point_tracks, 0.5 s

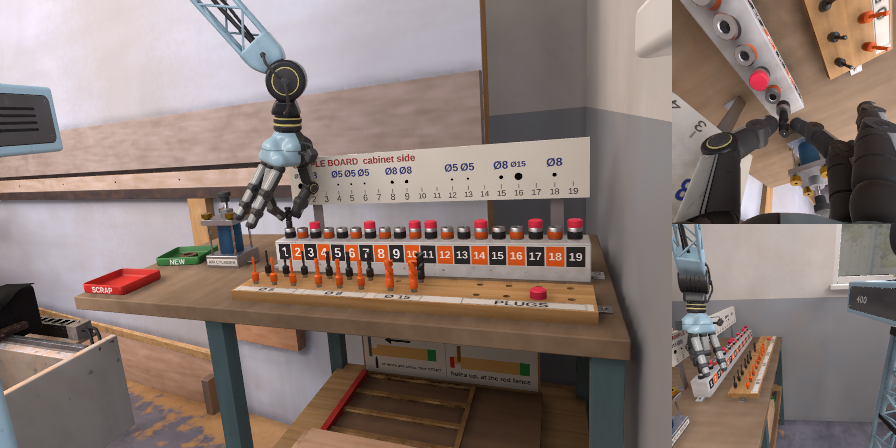R -106 -31 1076, -2 95 32, -83 16 -53, 14, tips 0 -20 175, 30 103 173, 0 18 177, -30 104 173. Base. Camera 311, -10 -97 -20
0: (287.0, 155.6, 1.038)
1: (294.3, 207.8, 1.086)
2: (280.6, 210.1, 1.067)
3: (0.000, -0.020, 0.175)
4: (0.030, 0.103, 0.173)
5: (0.000, 0.018, 0.177)
6: (-0.030, 0.104, 0.173)
base: (0.000, 0.000, 0.000)

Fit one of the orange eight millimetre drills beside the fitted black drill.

0: (293.3, 145.1, 1.000)
1: (303.4, 199.2, 1.053)
2: (283.4, 202.4, 1.025)
3: (0.000, -0.028, 0.175)
4: (0.030, 0.123, 0.158)
5: (0.000, 0.025, 0.178)
6: (-0.030, 0.122, 0.160)
